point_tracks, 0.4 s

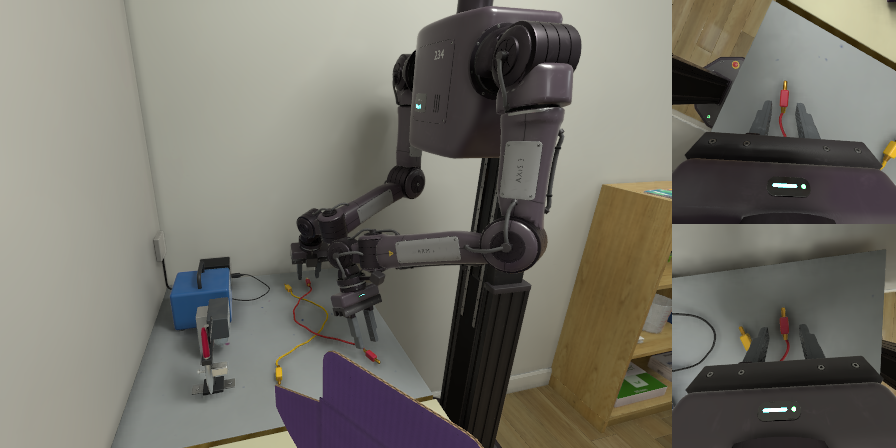R -87 159 1118, -9 78 63, 97 -6 22, 44. L 71 269 826, 24 97 -1, -80 19 -57, 34. Base. Camera 1371, 2 -94 -34
0: (309.3, 245.3, 1.043)
1: (297.4, 274.3, 1.111)
2: (317.4, 272.4, 1.125)
10: (352.9, 288.3, 0.827)
11: (356.6, 342.9, 0.810)
12: (373.9, 334.2, 0.841)
base: (0.000, 0.000, 0.000)

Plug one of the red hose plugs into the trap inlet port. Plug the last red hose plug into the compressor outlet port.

0: (309.8, 254.9, 1.050)
1: (299.5, 280.3, 1.126)
2: (315.3, 278.8, 1.138)
10: (356.2, 299.5, 0.825)
11: (360.5, 354.1, 0.809)
12: (376.6, 345.5, 0.838)
